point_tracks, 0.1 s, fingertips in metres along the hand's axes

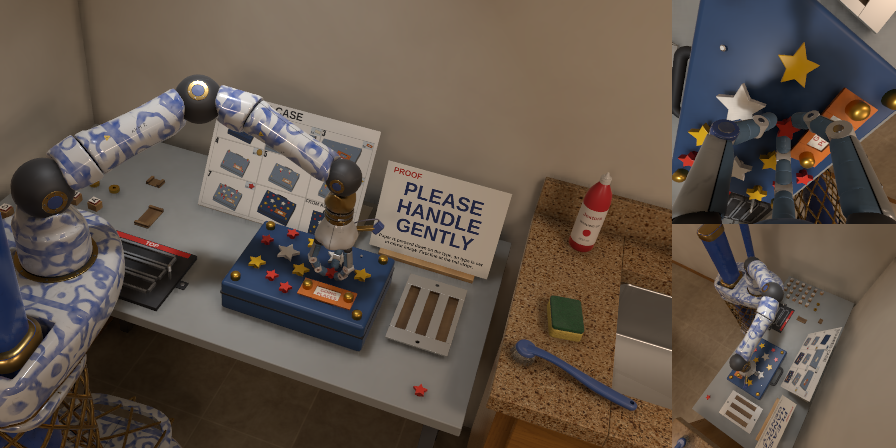R -8 100 1641, -9 77 64, -32 58 -75, 19, tips 0 -18 146, 15 9 146, -15 8 147. Base. Camera 1215, 9 -77 -63
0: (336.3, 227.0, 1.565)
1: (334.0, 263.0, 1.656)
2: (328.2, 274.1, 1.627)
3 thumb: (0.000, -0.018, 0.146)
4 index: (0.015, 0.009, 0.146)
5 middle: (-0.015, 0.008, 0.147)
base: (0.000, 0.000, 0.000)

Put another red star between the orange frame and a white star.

0: (336.0, 228.2, 1.566)
1: (332.6, 266.2, 1.651)
2: (329.1, 273.0, 1.633)
3 thumb: (0.000, -0.015, 0.145)
4 index: (0.011, 0.006, 0.144)
5 middle: (-0.010, 0.006, 0.144)
